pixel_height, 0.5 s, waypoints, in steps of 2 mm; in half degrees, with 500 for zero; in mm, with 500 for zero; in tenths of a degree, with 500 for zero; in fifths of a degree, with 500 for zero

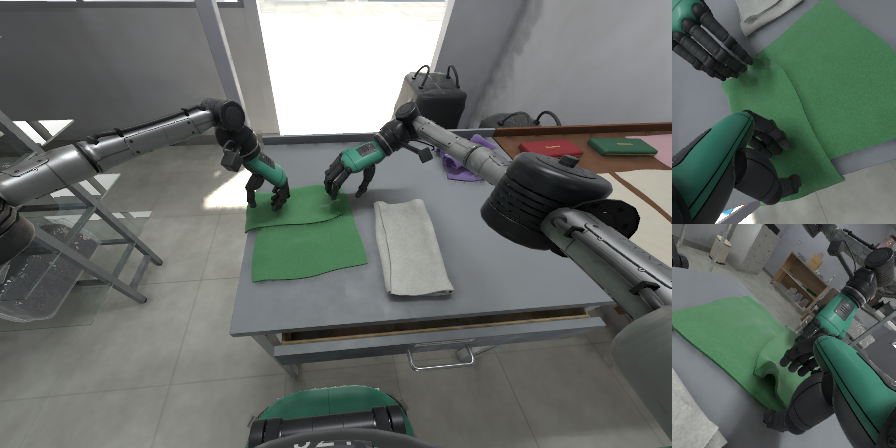R 32 421 443, -28 95 -13, -87 -31 -37, 60, tips 15 9 124, 21 84 125, 4 84 125, -12 85 122, -28 87 109. L -171 425 408, -36 93 -10, -90 -37 -24, 35, tips 15 -22 124, 21 -72 125, 4 -72 125, -12 -72 121, -28 -74 109. Base. Head -5 42. Camera 1265, 1 77 63, 100 -1 0

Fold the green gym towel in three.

R345193422500500500501t500500500i500500500m500499500r500500500 L262199434500500500501t500500500i500500500m501499500r500500500l500500500 E500501
